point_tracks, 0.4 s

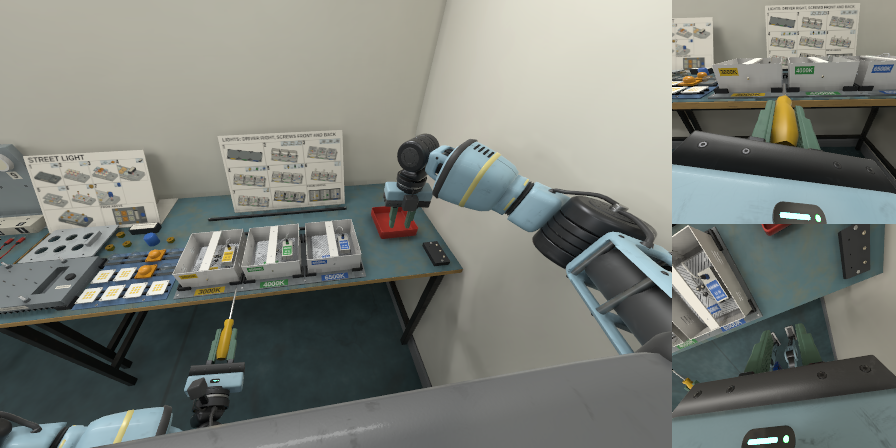R 181 -3 637, -1 75 66, 100 2 -1, 33. L -281 285 575, -14 -66 73, 96 9 27, 25. Base. Head -8 42. Camera 639, 0 -74 -67
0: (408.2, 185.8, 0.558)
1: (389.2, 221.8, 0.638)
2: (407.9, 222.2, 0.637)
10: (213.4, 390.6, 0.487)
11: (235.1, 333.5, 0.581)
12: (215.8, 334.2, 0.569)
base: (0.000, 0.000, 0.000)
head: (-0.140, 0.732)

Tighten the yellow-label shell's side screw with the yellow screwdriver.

0: (408.1, 185.9, 0.558)
1: (389.2, 221.9, 0.638)
2: (407.9, 222.3, 0.637)
10: (175.2, 389.3, 0.489)
11: (197.5, 332.8, 0.580)
12: (188.5, 333.1, 0.574)
head: (-0.141, 0.730)
